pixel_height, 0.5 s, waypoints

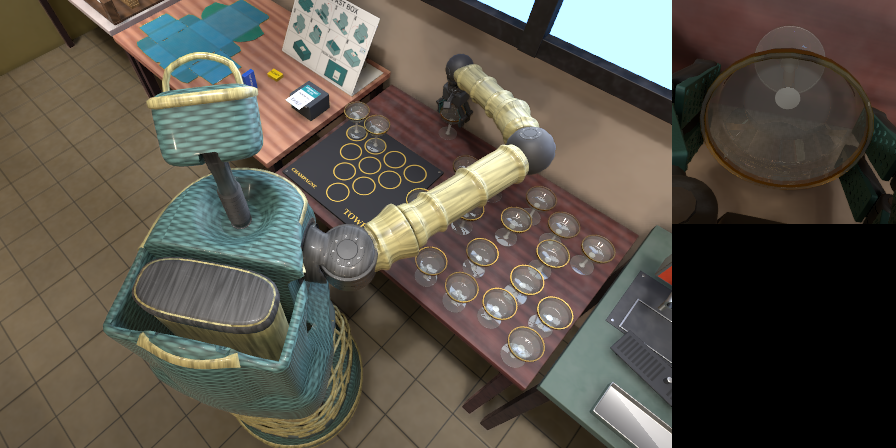R 398 1180 1204, 12 99 11, -64 0 77, 90. Base. Camera 1279, -3 85 53, 100 3 0

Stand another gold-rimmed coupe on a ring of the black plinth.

R453108128500500500490 B500500500
